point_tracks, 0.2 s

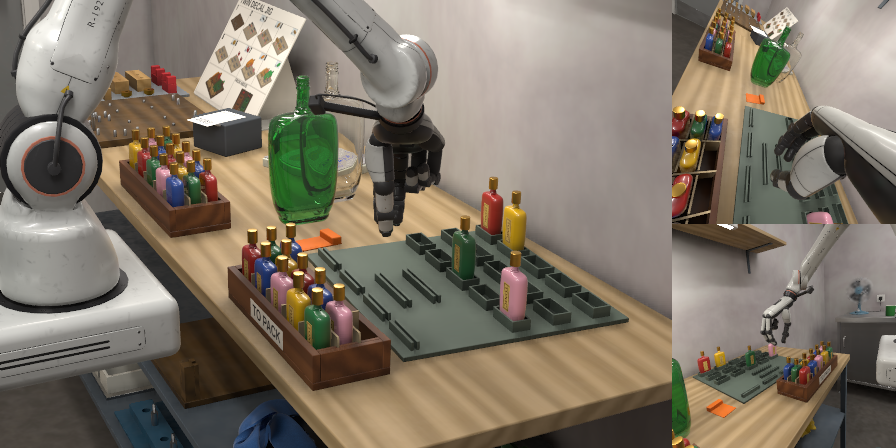R 78 -10 1697, -1 94 35, 13 -35 93, 24, tips 21 44 176, 34 89 178, 9 90 177, -14 58 92, -31 56 84. Base. Camera 742, 0 -94 -35
0: (388.5, 140.7, 1.655)
1: (384.9, 221.6, 1.677)
2: (387.6, 211.6, 1.718)
3: (0.021, 0.044, 0.176)
4: (0.034, 0.089, 0.178)
5: (0.009, 0.090, 0.177)
6: (-0.014, 0.058, 0.092)
7: (-0.031, 0.056, 0.084)
base: (0.000, 0.000, 0.000)

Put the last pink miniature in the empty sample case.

0: (425.5, 143.8, 1.641)
1: (423.1, 225.6, 1.661)
2: (422.6, 215.5, 1.703)
3: (0.021, 0.044, 0.177)
6: (-0.014, 0.057, 0.093)
